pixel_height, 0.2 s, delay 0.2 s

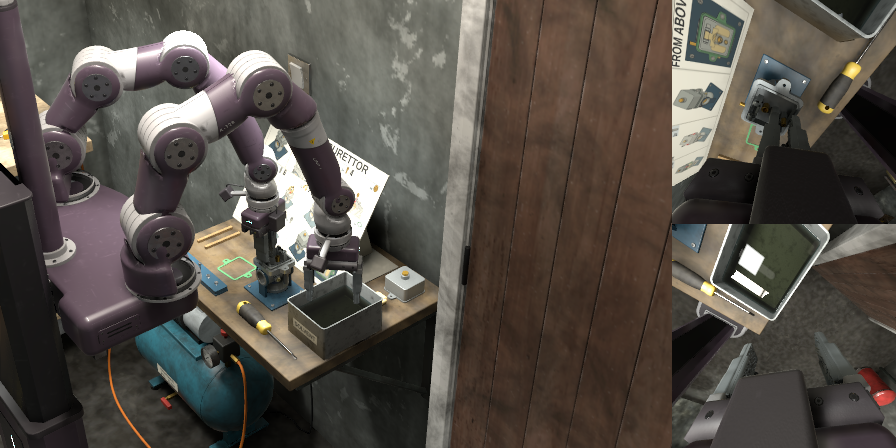R -1 1072 1380, 1 100 0, 99 0 -10, 79. L -149 1140 1611, 1 100 0, -57 1 -82, 15. Base. Camera 1255, 0 55 83, 100 0 0

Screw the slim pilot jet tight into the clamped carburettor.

R332292184500500500500 L265252116500497500500 B500500500
